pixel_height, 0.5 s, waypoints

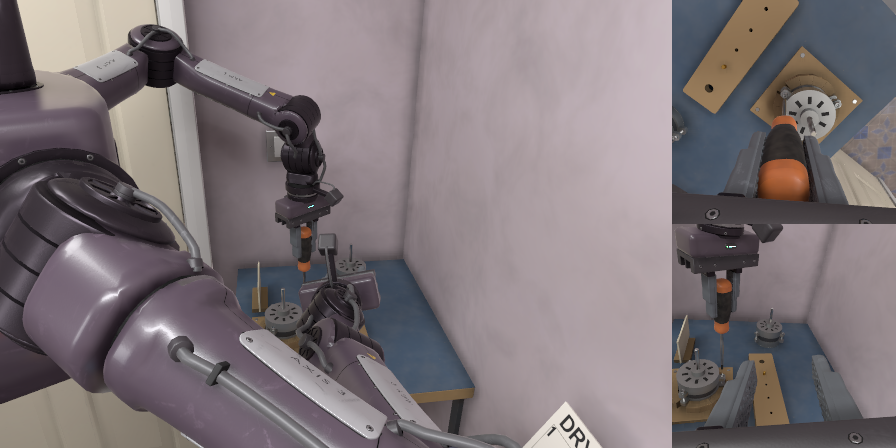R 23 412 677, 12 27 96, 97 -26 -5, 44. L -61 475 896, 0 100 2, -73 1 -68, 29. Base. Camera 707, 1 42 91, 100 -1 0

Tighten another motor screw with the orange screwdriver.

R345276295499500500500 L298243236499371500472 B499500500
